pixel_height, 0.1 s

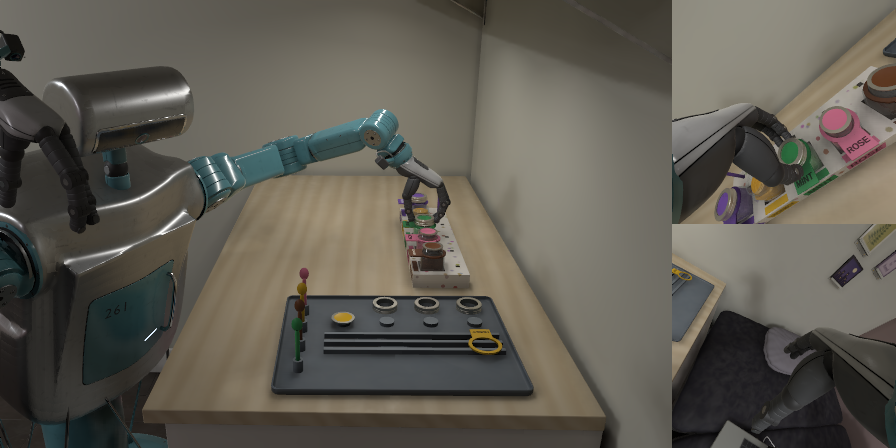R -293 205 592, 0 100 0, 88 0 -48, 96, tips 15 -12 123, 21 106 124, 4 106 125. L 197 484 1320, 0 100 0, -100 0 -2, 39, tips 15 -20 124, 24 -74 125, 6 -74 125. Base. Camera 566, 0 36 93, 100 0 0

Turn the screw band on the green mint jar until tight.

R044206360500500500500 L423215081500554500485t501480495i499510498m500510497 B500500500
